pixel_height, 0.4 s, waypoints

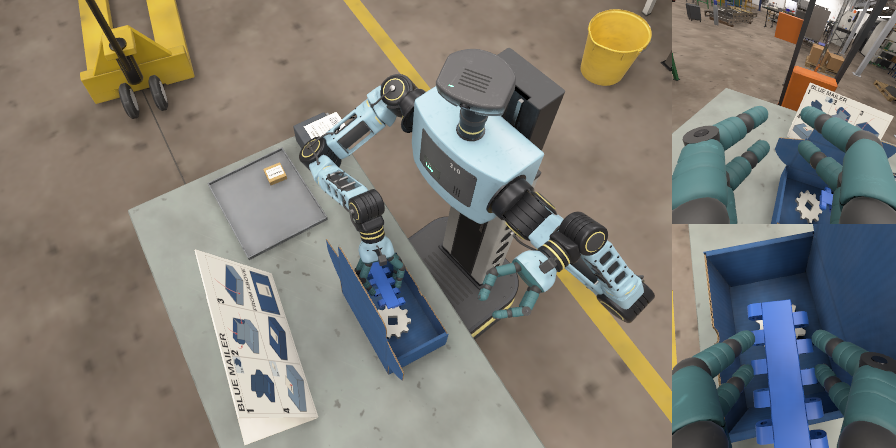R 27 1396 604, 16 82 -54, -96 1 -27, 50, tips 19 -33 131, 19 33 131, -19 37 131, -19 -37 131. L 230 1097 425, -81 26 -53, -59 -26 77, 28, tips 19 22 131, 19 -22 131, -19 -22 131, -19 22 131. Base. Camera 1530, -6 87 49, 100 7 0

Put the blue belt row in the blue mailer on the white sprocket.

R393307131499509501501t500500500i500500500m500458486r500543486 L492303433500500500499t500500500i500500501m500500501r500500501 B500500500
